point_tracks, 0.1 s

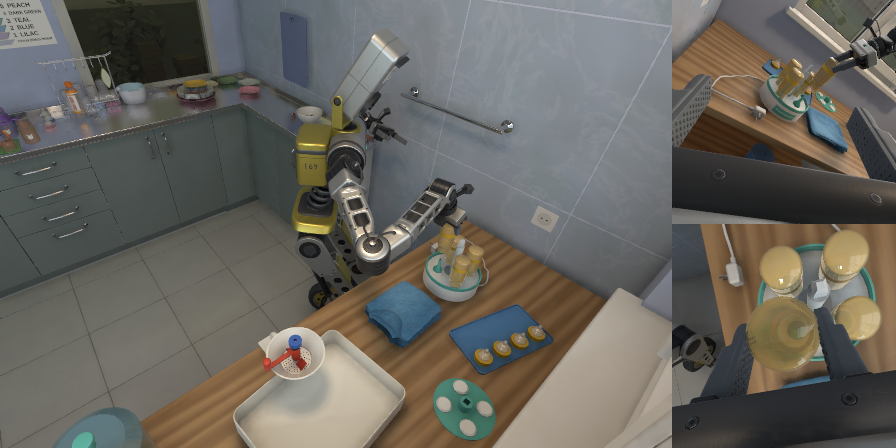R 372 9 1177, 36 49 80, 64 50 -59, 48. L 260 -365 1569, 56 58 -59, -73 1 -69, 110. Base. Camera 988, 3 -78 -62
0: (444.8, 206.5, 1.082)
1: (440.6, 220.7, 1.197)
2: (457.8, 231.2, 1.157)
10: (377.4, 127.4, 1.640)
11: (385.5, 136.8, 1.524)
12: (403.8, 141.3, 1.614)
base: (0.000, 0.000, 0.000)

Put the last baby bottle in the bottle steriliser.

0: (443.4, 211.6, 1.093)
1: (440.6, 225.9, 1.206)
2: (455.1, 234.9, 1.172)
